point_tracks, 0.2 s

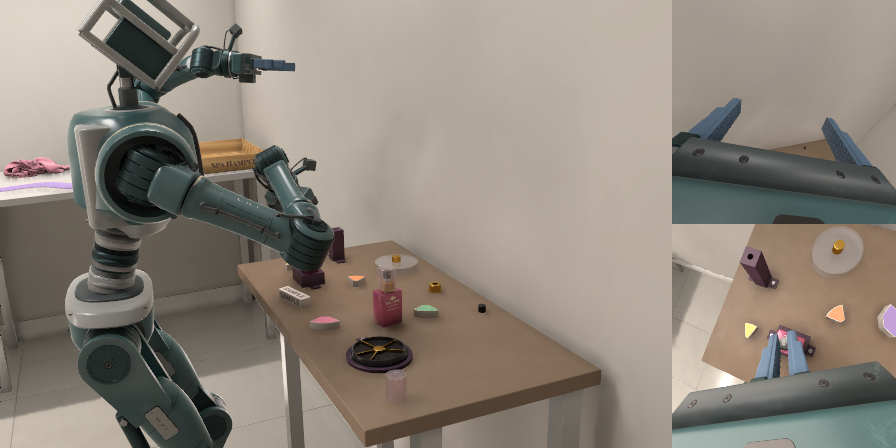R -71 10 1623, 33 69 64, 81 14 -57, 11. L -124 -388 1680, 99 7 -13, -14 17 -98, 110. Base. Camera 595, -4 -96 -28
0: (286.0, 190.8, 1.547)
1: (300.0, 226.5, 1.632)
2: (310.4, 228.3, 1.614)
10: (236.8, 62.9, 1.695)
11: (278.7, 63.4, 1.616)
12: (289.7, 66.1, 1.743)
base: (0.000, 0.000, 0.000)

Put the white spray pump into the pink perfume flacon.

0: (286.5, 198.8, 1.552)
1: (300.9, 234.0, 1.637)
2: (310.4, 235.8, 1.621)
